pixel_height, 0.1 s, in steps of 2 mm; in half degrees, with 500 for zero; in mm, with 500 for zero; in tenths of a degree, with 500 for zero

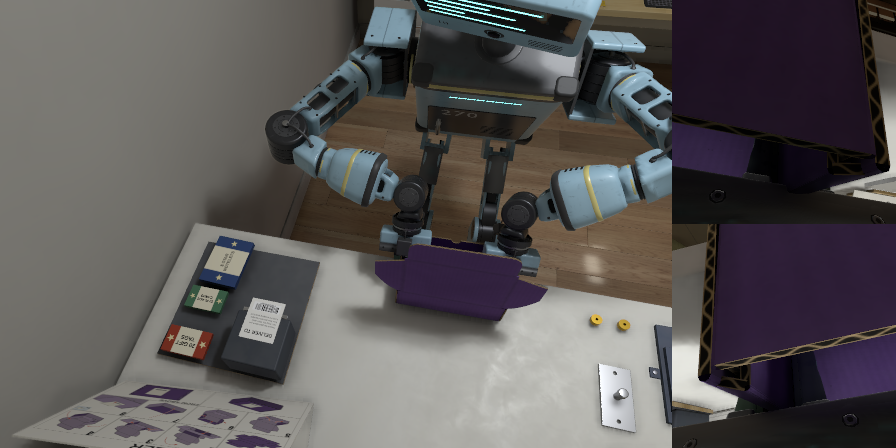R 80 965 479, -11 80 -58, 98 -2 -22, 13. L 298 970 426, -13 81 -57, 98 0 -22, 9. Base. Camera 1812, -6 83 55, 100 7 0

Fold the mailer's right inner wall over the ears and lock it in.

R399281417499500500500 L500301414495500500491
